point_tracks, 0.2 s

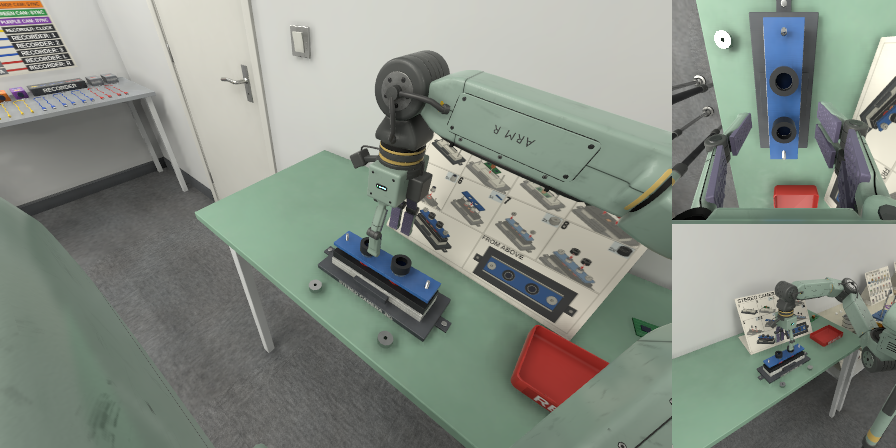R 93 20 497, 0 76 65, 67 -48 57, 72. Base. Camera 477, 0 -76 -64
0: (396.8, 175.1, 0.420)
1: (372.1, 247.8, 0.471)
2: (401.2, 221.7, 0.523)
base: (0.000, 0.000, 0.000)

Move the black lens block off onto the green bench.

0: (394.9, 181.4, 0.428)
1: (371.0, 252.1, 0.479)
2: (399.6, 226.0, 0.531)
